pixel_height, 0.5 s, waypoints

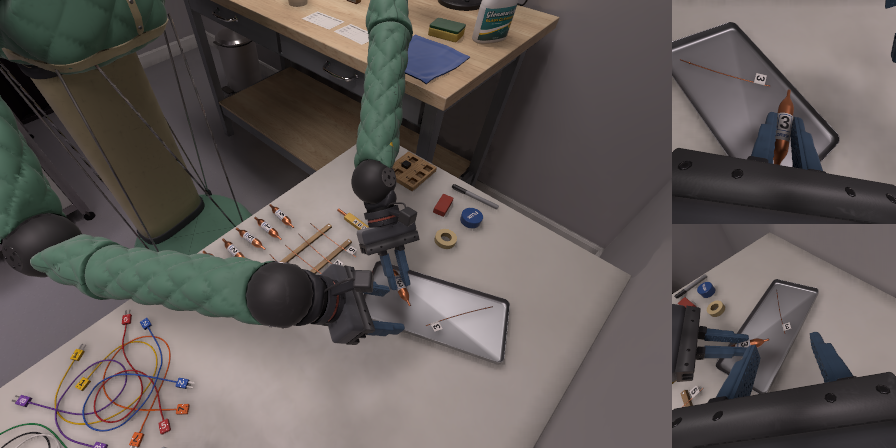R 75 569 277, 76 62 19, 25 -1 -97, 60. L 115 656 380, 24 67 -70, -94 0 -33, 18. Camera 717, -2 78 63, 100 2 0

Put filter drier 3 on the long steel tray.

R382309152500500500500 L400283055500499500484
